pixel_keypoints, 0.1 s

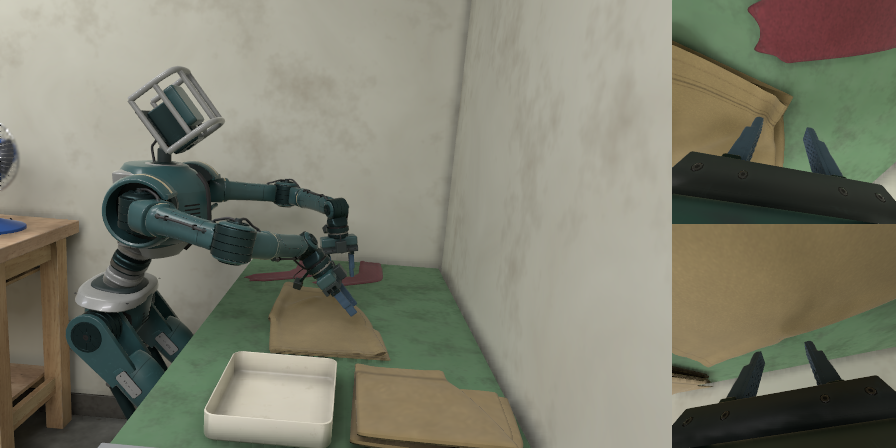R 42 221 1427, 61 78 13, 4 -20 98, 57. L 16 157 1669, 7 98 18, 98 -10 17, 57. Base. Camera 551, 7 -98 -20

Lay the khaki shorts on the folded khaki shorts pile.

R487570500 L493515493510568496487575491 B500500500
